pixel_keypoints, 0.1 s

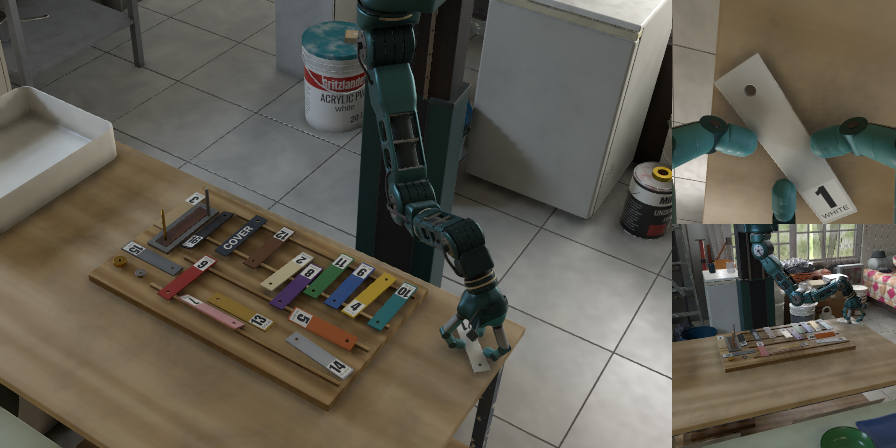R 277 241 1790, -3 77 64, -64 -51 58, 42, tips 0 -30 137, 26 15 136, -24 14 136. Base. Camera 1326, 3 -77 -64

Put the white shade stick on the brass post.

R645612498647687500629666496t500500499i495497498m503498498
